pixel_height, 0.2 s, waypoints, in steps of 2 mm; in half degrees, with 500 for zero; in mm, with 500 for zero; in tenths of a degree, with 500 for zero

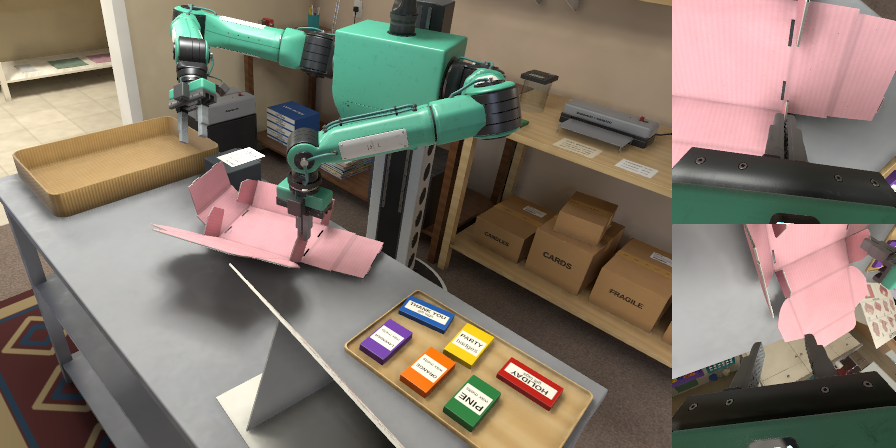R -306 487 1099, 11 72 -68, 84 -44 -33, 50. L -34 628 919, 1 100 7, 90 2 -43, 2. Base. Camera 1528, 3 55 84, 100 -6 0

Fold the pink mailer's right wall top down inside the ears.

R207129525499501515500 L307229450518497493498 B500500500
